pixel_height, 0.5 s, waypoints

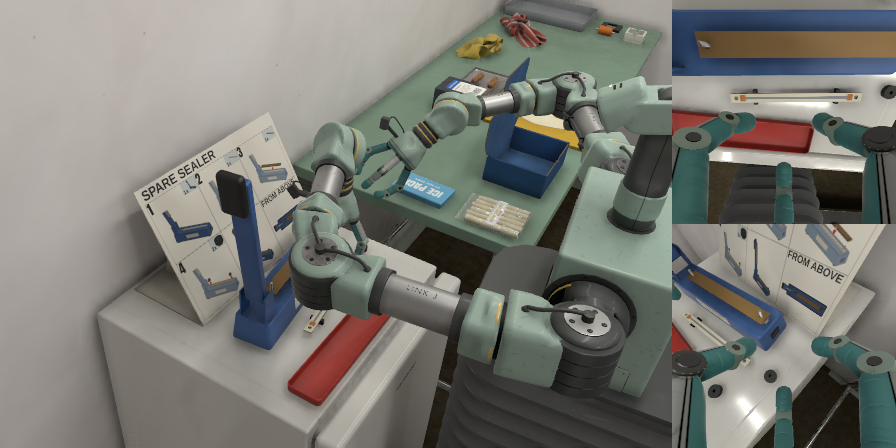R 123 806 1254, -72 66 -22, 15 47 87, 62, tips 0 -39 146, 34 19 147, -34 20 146. L 44 816 1013, 1 100 1, -10 -1 100, 63, tips 0 40 146, 34 -20 147, -34 -20 147. Base. Camera 968, 4 59 80, 100 -6 0

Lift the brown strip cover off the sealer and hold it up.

R368181162500500500500t500500500i500500500m500500500 L308240130500500501501t500501500i500500500m500500500 B500500500
